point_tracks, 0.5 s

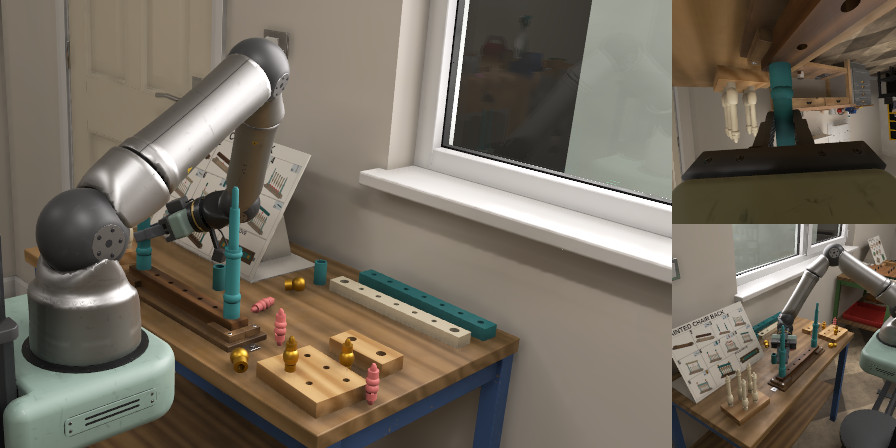R -385 19 1621, -90 27 34, -26 28 -92, 24. Base. Camera 657, 7 -95 -31
0: (194.1, 216.4, 1.581)
1: (149.1, 229.3, 1.642)
2: (138.5, 235.7, 1.601)
base: (0.000, 0.000, 0.000)

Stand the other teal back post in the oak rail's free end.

0: (195.5, 216.2, 1.580)
1: (151.7, 228.4, 1.646)
2: (138.7, 236.3, 1.595)
